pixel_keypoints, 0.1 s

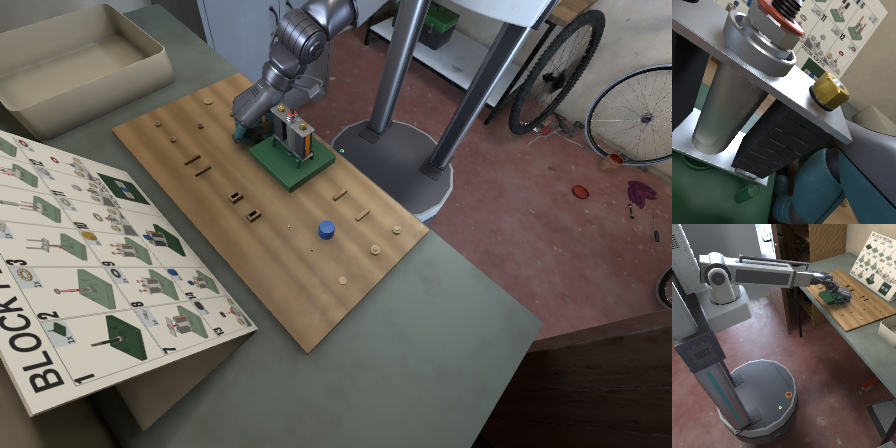R -172 -180 676, -12 51 85, -84 41 -36, 4, tips 18 31 104, 18 64 105, 6 36 87, -9 32 78, -18 32 70. Base. Camera 1325, 11 -49 -86

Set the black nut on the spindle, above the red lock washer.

R416310500425377499418381502t500502500i500498500m500500500r500500499l500500500 B500500500
